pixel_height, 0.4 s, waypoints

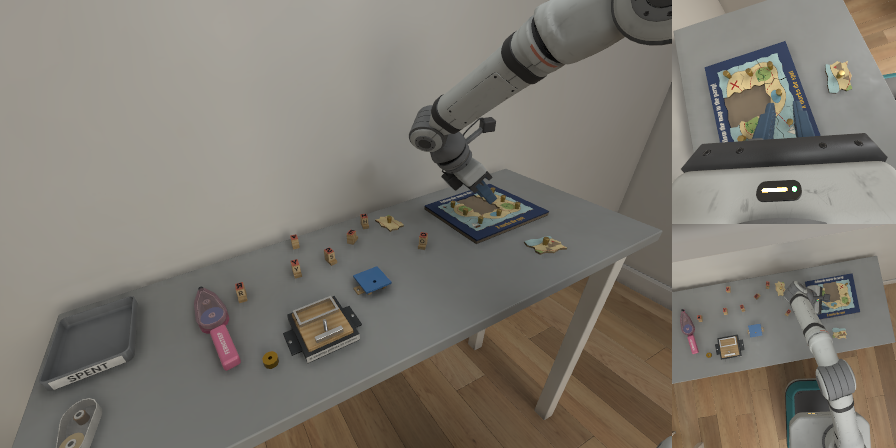R 308 380 679, 63 76 12, 19 0 -98, 24. Camera 465, -5 53 84, 100 9 0

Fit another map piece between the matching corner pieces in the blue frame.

R513203085498444505500
